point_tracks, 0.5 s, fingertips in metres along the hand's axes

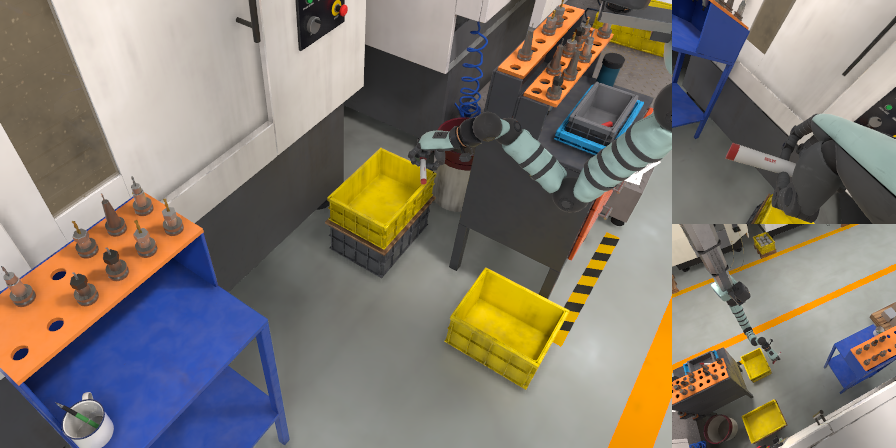R 252 -170 1653, -20 60 77, -91 -40 8, 4, tips 15 32 108, 22 57 109, 5 45 62, -12 43 56, -28 40 51. Base. Camera 1241, -1 -67 -74
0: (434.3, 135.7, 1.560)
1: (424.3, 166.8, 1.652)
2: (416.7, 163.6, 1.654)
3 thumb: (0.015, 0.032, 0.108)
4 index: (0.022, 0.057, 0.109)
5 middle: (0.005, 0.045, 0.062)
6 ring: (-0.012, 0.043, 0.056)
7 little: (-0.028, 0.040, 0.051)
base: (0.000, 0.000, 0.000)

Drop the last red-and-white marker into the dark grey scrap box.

0: (434.4, 135.7, 1.560)
1: (423.7, 166.4, 1.652)
2: (417.4, 163.7, 1.653)
3 thumb: (0.017, 0.041, 0.104)
4 index: (0.021, 0.049, 0.104)
5 middle: (0.005, 0.045, 0.063)
base: (-0.152, -0.011, -0.271)
